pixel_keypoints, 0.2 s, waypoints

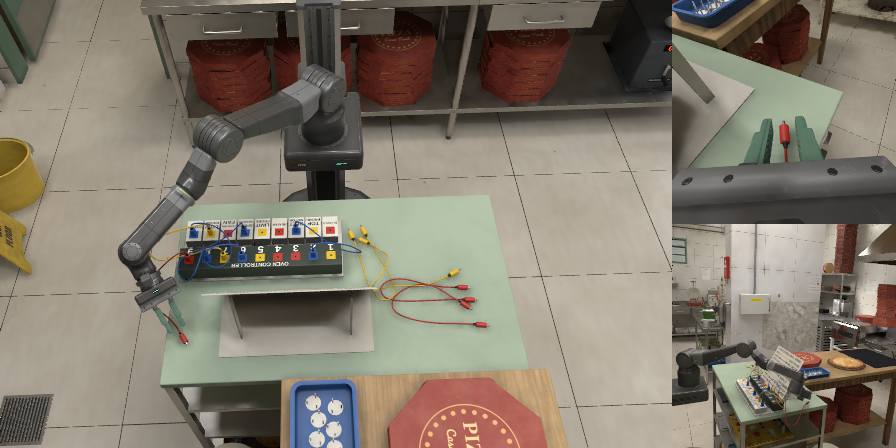R -430 272 1625, 48 88 7, -82 47 -32, 25. Base. Camera 1536, -1 -58 -81

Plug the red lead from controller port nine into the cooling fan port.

R320597505 B500500500
